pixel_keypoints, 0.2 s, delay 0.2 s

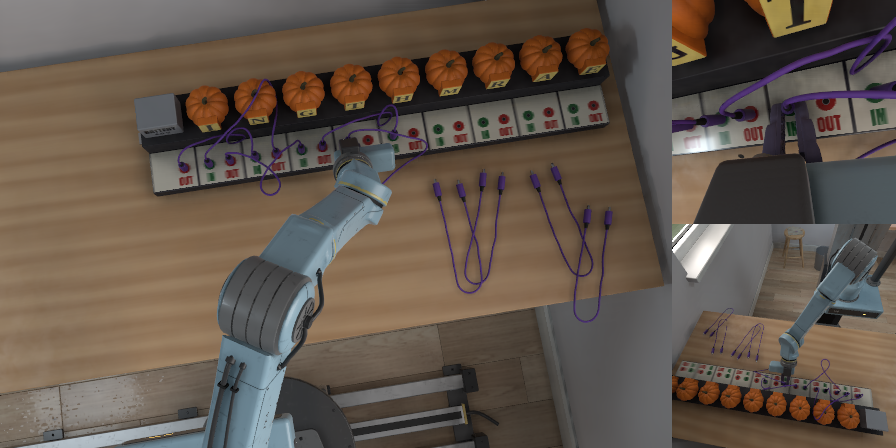R 18 -148 1191, -11 -55 83, 99 -15 4, 11. Base. Camera 1200, 0 -15 -99

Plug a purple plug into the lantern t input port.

R518426502504382503514379502 B500500500
